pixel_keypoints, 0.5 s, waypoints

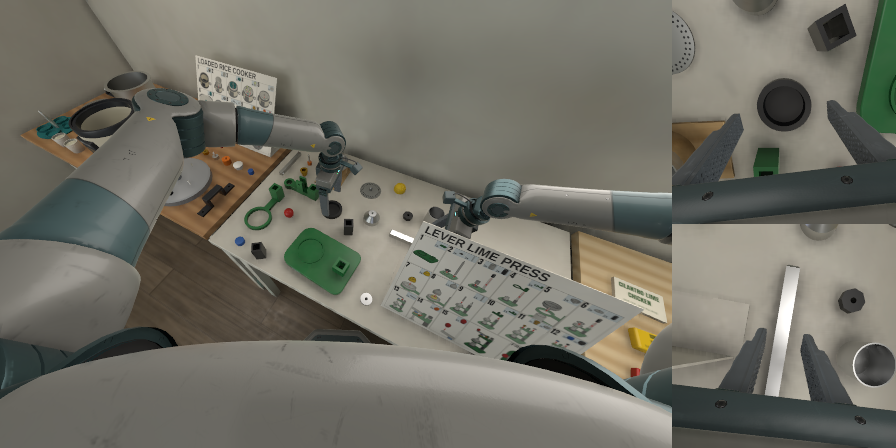R 293 43 728, -30 38 87, 43 -76 48, 44. L -15 -86 810, 0 53 85, -36 79 -50, 106. Base. Camera 704, 0 -53 -85

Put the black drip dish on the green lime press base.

R615501503585532503590510503 L494442552 B500500500
